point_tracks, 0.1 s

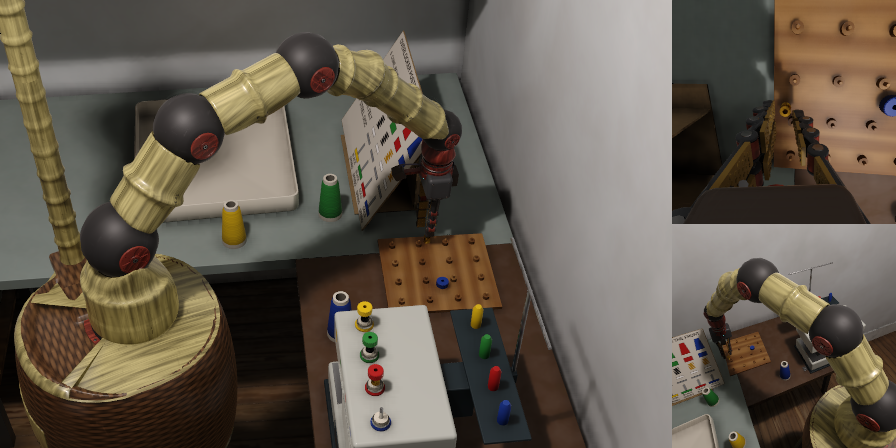R 205 1 2127, -2 68 73, 15 72 -67, 20. Base. Camera 1521, 0 -73 -69
0: (432.8, 184.7, 2.039)
1: (425.5, 216.7, 2.140)
2: (429.5, 229.9, 2.113)
base: (0.000, 0.000, 0.000)

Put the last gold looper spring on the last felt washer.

0: (432.4, 187.8, 2.043)
1: (425.4, 219.4, 2.145)
2: (429.3, 232.7, 2.118)
